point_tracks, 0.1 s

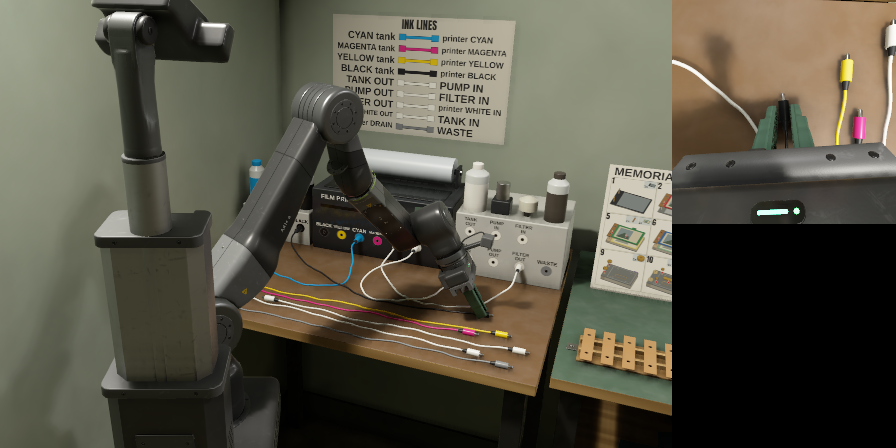R 314 186 1475, 48 85 21, -24 36 -90, 15. Camera 737, 0 -93 -37
0: (454.6, 262.5, 1.450)
1: (479.7, 305.0, 1.491)
2: (478.9, 312.5, 1.459)

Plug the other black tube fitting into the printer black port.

0: (454.8, 262.3, 1.450)
1: (479.6, 306.4, 1.484)
2: (479.1, 310.8, 1.466)
